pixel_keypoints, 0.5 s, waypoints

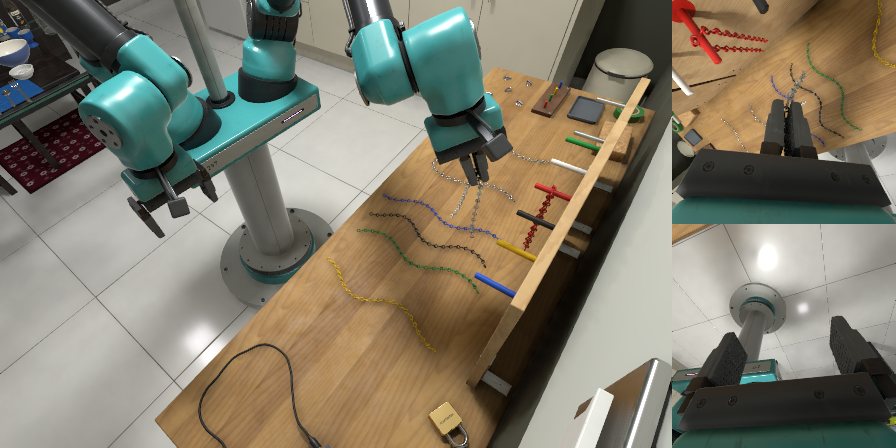R -260 -26 654, 9 62 78, -72 58 -39, 94. L 211 -80 587, 42 70 58, -91 32 27, 6. Camera 1472, -9 -62 -78

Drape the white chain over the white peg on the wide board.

R314395500 L668266513680381493695376486
